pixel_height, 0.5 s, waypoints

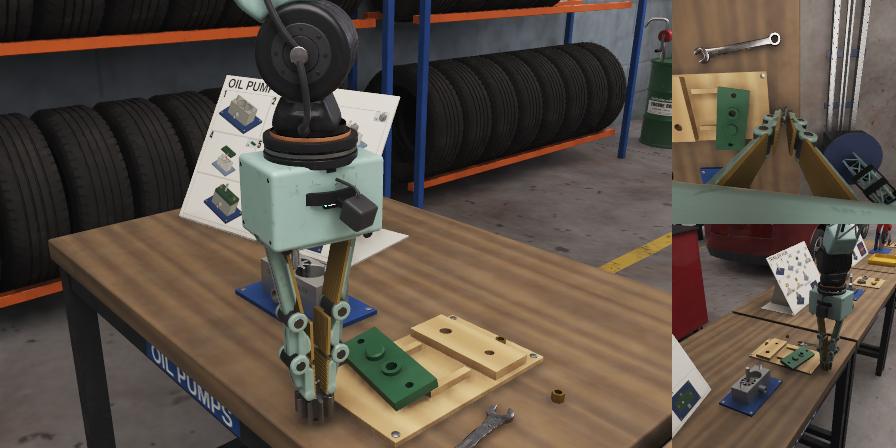R -26 406 646, 0 100 0, -87 0 -50, 12. Base. Camera 467, 0 34 94, 100 1 0

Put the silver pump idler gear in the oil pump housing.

R313358074500499500488 B500500500
